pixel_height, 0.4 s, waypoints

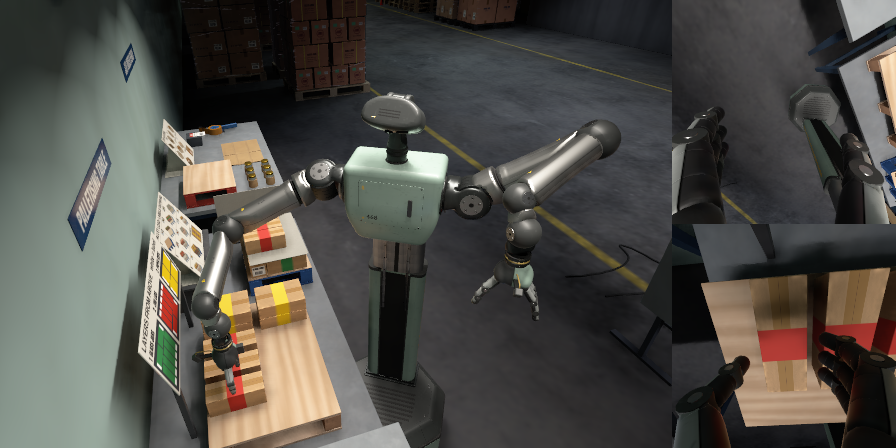R -372 1143 867, 1 100 0, -29 0 96, 79, tips 0 -49 145, 23 47 147, 0 47 146, -23 47 146. L 424 813 827, 0 100 0, -96 0 30, 126, tips 0 76 145, 23 -74 147, 0 -74 147, -23 -74 147. Base. Camera 1364, -2 55 84, 100 3 0

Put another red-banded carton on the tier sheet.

R234389155500500500501t500500500i500500500m500500500r500500500 L504303551500500500500 B500500500
